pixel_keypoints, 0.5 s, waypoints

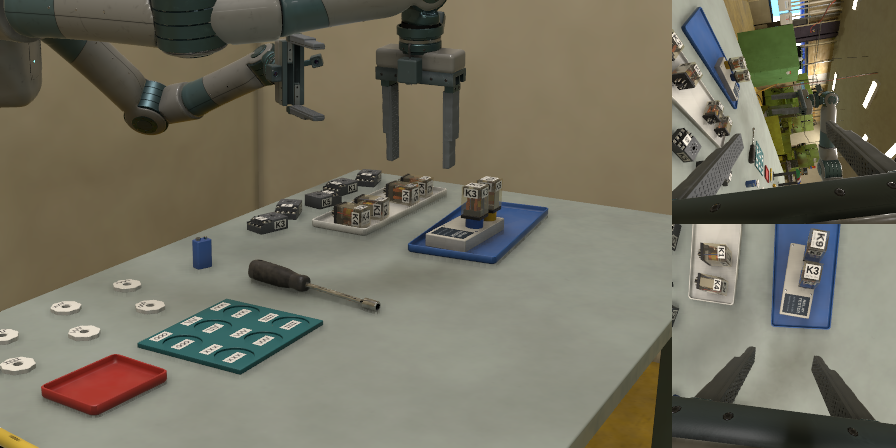R 130 -105 1678, 3 94 35, 86 15 -48, 84. L -37 -270 2070, 40 26 -88, 1 -96 -28, 124. Camera 1340, 1 -96 -28

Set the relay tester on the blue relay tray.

done
